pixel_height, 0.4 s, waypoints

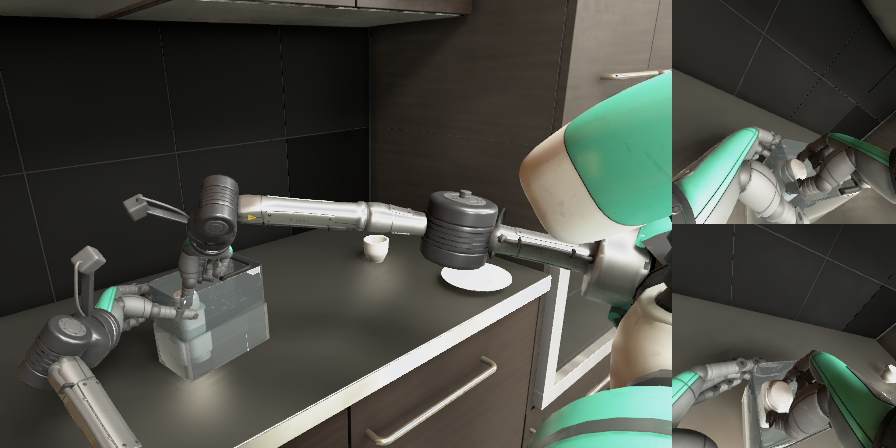R -250 353 688, -27 96 -4, -23 -2 97, 25, tips 18 18 125, 14 71 125, 6 44 64, -10 42 57, -22 41 51. L -268 344 659, 63 34 70, 74 0 -67, 96, tips 14 11 123, 21 -104 125, 5 -97 126, -12 -97 122, -28 -97 106. Camera 467, -1 32 95, 100 3 0

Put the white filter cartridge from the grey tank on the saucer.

R187297115501522503485t500535489i505471490m500501499r500500500l501500500 L169301123500500500485t501486504i500508503m499506500r500503500
